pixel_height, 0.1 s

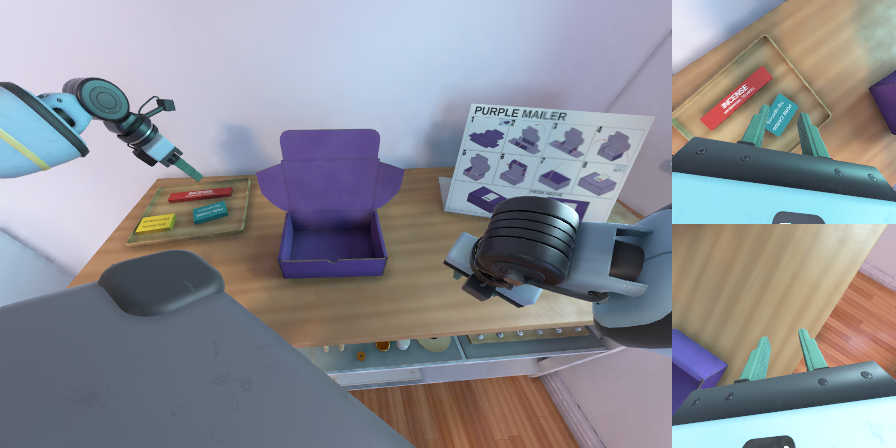R 251 367 209, 27 91 30, 73 0 -68, 40. L -373 326 505, 28 92 29, 74 0 -68, 41. Base. Head 34 46. Camera 474, 0 72 70, 100 0 0

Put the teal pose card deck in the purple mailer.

L193173143496505505500 B500500500 E500500
